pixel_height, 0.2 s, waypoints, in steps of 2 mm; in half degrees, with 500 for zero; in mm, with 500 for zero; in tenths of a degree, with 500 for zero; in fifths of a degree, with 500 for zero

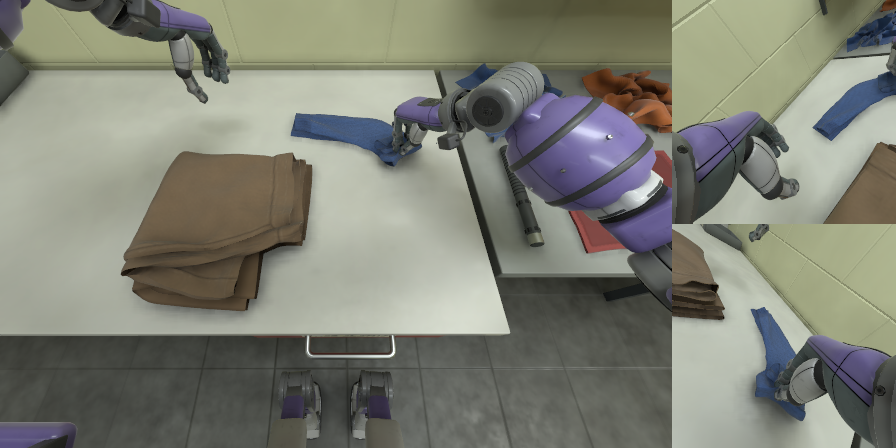R 137 411 403, -7 99 8, -59 -11 80, 0, tips 15 40 125, 21 52 126, 4 55 125, -13 47 122. L -218 288 429, 0 100 0, -35 0 -94, 43, tips 15 -18 124, 21 -76 125, 4 -76 125, -13 -76 121. Base. Head 0 62. Camera 1251, 0 88 47, 100 0 0

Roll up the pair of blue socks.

R406152420500506500500t506542476i497474486m501488494r500500500 L210084481500500500501t500500500i500500500m500500500r500500500 B500500500
